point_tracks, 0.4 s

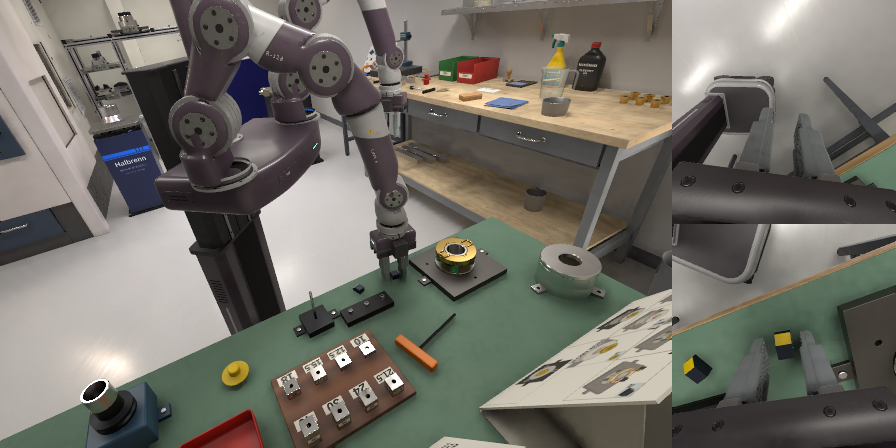R 142 117 809, 12 83 54, 95 -26 18, 34. L 183 -304 1092, 11 83 54, 89 16 -43, 24. Base. Camera 1420, -12 -83 -54
0: (391.4, 230.7, 0.743)
1: (382.7, 273.8, 0.804)
2: (402.9, 267.6, 0.813)
10: (389.4, 93.3, 1.027)
11: (396.7, 131.5, 1.082)
12: (383.9, 131.0, 1.101)
base: (0.000, 0.000, 0.000)

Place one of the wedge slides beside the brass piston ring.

0: (391.6, 230.5, 0.743)
1: (387.9, 272.1, 0.806)
2: (398.0, 269.0, 0.811)
10: (389.5, 93.3, 1.027)
11: (396.7, 131.5, 1.082)
12: (384.0, 131.0, 1.101)
